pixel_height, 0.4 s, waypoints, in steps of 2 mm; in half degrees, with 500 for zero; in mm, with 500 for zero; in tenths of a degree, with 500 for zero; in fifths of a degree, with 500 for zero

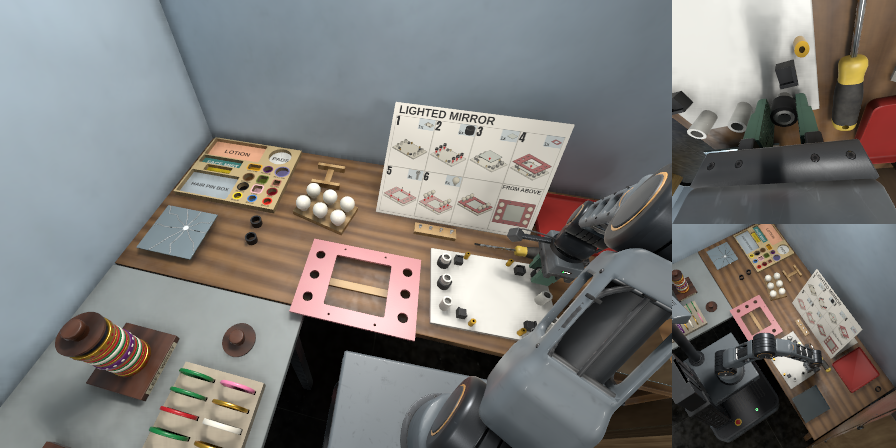R 487 638 345, 0 100 0, 28 0 96, 29. Base. Head 11 52. Camera 1463, 0 79 61, 100 0 0

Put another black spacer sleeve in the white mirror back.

R537274407500500500495 B500500500
